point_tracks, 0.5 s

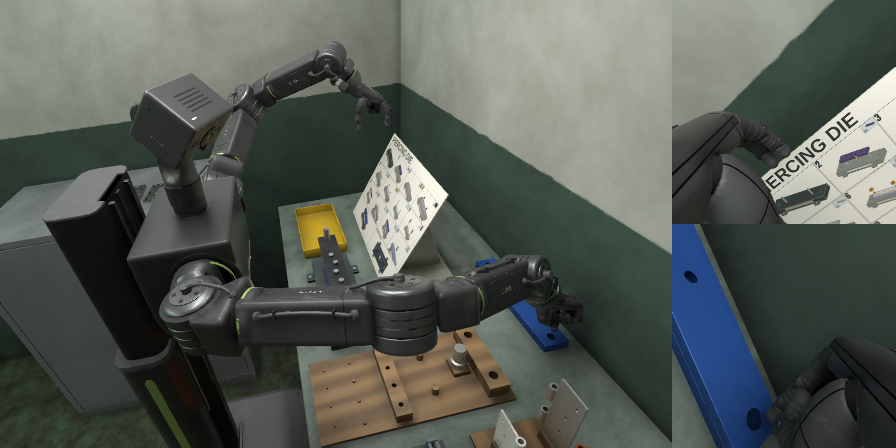R 451 215 786, 21 92 33, 86 -34 39, 0, tips 18 37 68, 14 40 105, 5 37 63, -8 33 55, -19 33 50. L 101 -274 1051, 9 84 54, -98 17 -11, 65, tips 13 0 104, 20 -78 105, 5 -78 105, -8 -34 56, -18 -33 50. Base. Camera 680, -9 -84 -54
0: (552.2, 276.4, 0.747)
1: (550.7, 329.4, 0.782)
2: (556.8, 325.1, 0.790)
3: (0.018, 0.037, 0.068)
4: (0.014, 0.040, 0.105)
5: (0.005, 0.037, 0.063)
6: (-0.008, 0.033, 0.055)
7: (-0.019, 0.033, 0.050)
10: (370.0, 77.9, 0.986)
11: (356.6, 125.6, 1.046)
12: (386.5, 121.2, 1.055)
13: (0.013, 0.000, 0.104)
14: (0.020, -0.078, 0.105)
15: (0.005, -0.078, 0.105)
16: (-0.008, -0.034, 0.056)
17: (-0.018, -0.033, 0.050)
base: (0.000, 0.000, 0.000)

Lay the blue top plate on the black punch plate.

0: (549.5, 284.1, 0.758)
1: (548.3, 336.0, 0.794)
2: (554.3, 331.6, 0.801)
3: (0.018, 0.037, 0.067)
14: (0.020, -0.079, 0.105)
16: (-0.009, -0.034, 0.055)
17: (-0.017, -0.033, 0.049)
